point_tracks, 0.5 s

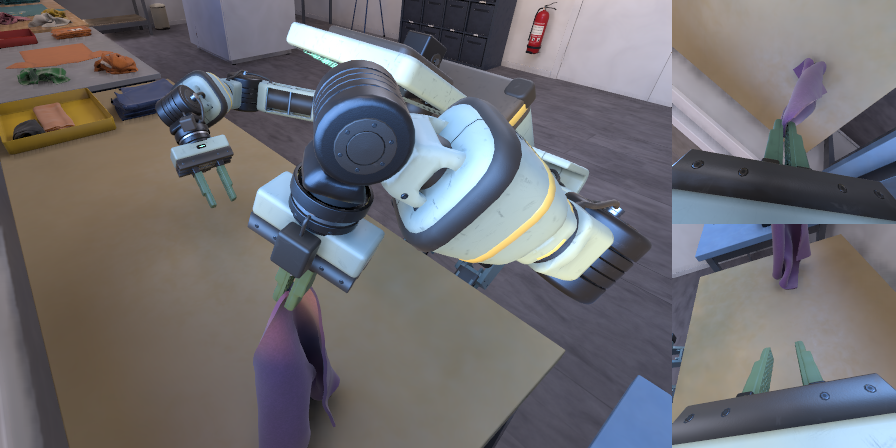R -232 -53 779, 43 90 -6, -81 36 -47, 32. L -50 74 409, -33 71 62, 83 53 -17, 5. Base. Camera 626, 0 -79 -61
0: (196.5, 144.6, 0.786)
1: (232.6, 192.9, 0.791)
2: (208.5, 201.1, 0.767)
10: (322.4, 209.9, 0.334)
11: (297.5, 298.6, 0.407)
12: (278.6, 285.6, 0.411)
base: (0.000, 0.000, 0.000)

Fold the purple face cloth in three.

10: (325.4, 168.6, 0.335)
11: (294.7, 265.2, 0.405)
12: (277.0, 253.6, 0.408)
